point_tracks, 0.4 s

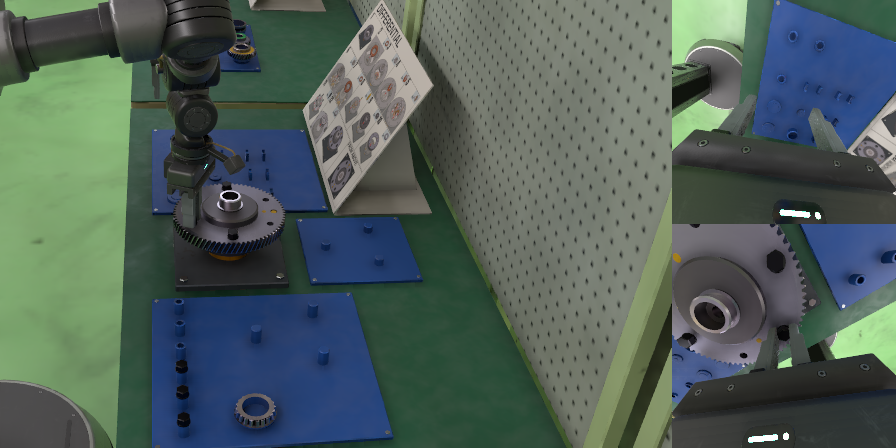R -252 -13 1584, -9 83 55, -22 52 -83, 16. L -324 -272 1860, -9 83 55, 97 -4 22, 75. Base. Camera 987, 9 -83 -55
0: (190.8, 155.8, 1.519)
1: (194.5, 210.5, 1.599)
2: (187.2, 221.0, 1.569)
10: (176.8, 35.5, 1.794)
11: (200.3, 90.5, 1.871)
12: (153.7, 90.9, 1.850)
base: (0.000, 0.000, 0.000)

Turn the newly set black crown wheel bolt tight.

0: (190.9, 155.9, 1.518)
1: (198.7, 213.8, 1.592)
2: (183.0, 217.8, 1.577)
10: (176.8, 35.5, 1.794)
11: (200.3, 90.5, 1.871)
12: (153.6, 90.9, 1.850)
